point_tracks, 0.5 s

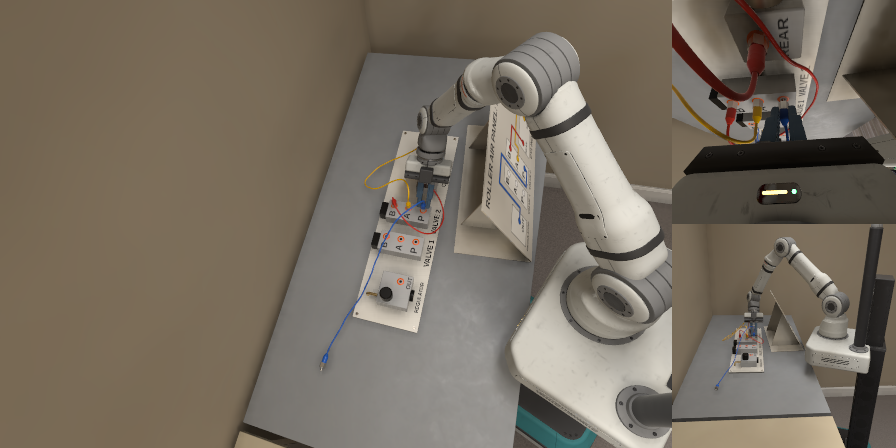R 234 -57 1115, -1 85 52, 94 18 -27, 12. Base. Camera 1940, -19 -42 -89
0: (428.4, 159.6, 1.052)
1: (416.9, 200.5, 1.119)
2: (428.8, 202.5, 1.111)
base: (0.000, 0.000, 0.000)

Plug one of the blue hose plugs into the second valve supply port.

0: (428.7, 162.2, 1.061)
1: (419.5, 202.9, 1.127)
2: (426.9, 204.1, 1.122)
